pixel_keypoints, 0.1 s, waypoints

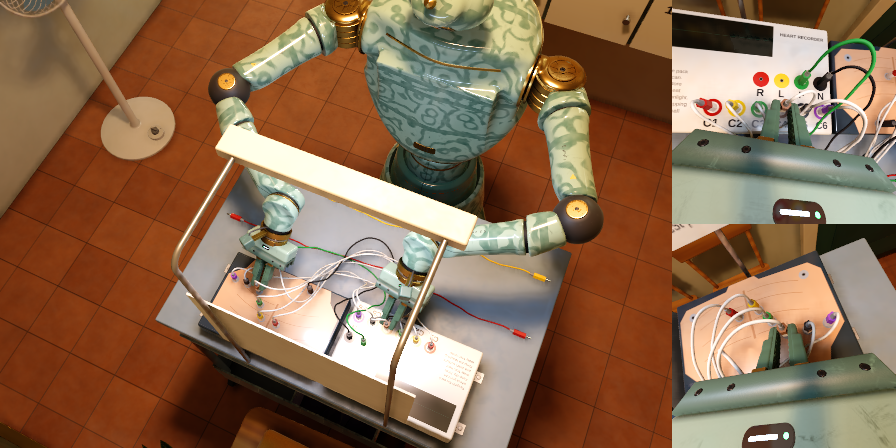R -175 134 1435, -30 84 44, -85 -45 28, 12. L 115 211 1361, -32 82 47, -83 -48 28, 12. Base. Camera 1429, -5 -42 -91

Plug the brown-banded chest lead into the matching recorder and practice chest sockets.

R437522505427590506421584504 L572580507547641505556648508 B500500500
